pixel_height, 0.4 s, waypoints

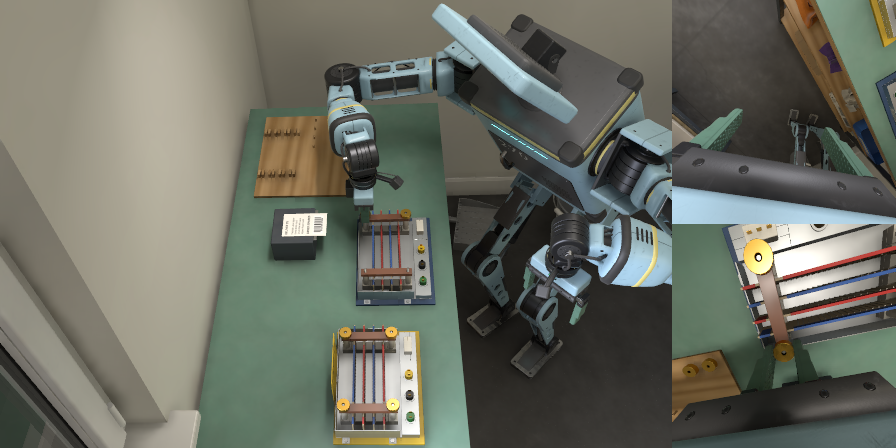R -20 1356 1193, 0 100 1, -3 1 -100, 26. L 365 1244 828, 0 100 1, -65 -1 76, 110. Base. Camera 1445, -5 76 65, 100 7 0

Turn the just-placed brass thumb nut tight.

R364212090500599501474 L551299202 B500500500
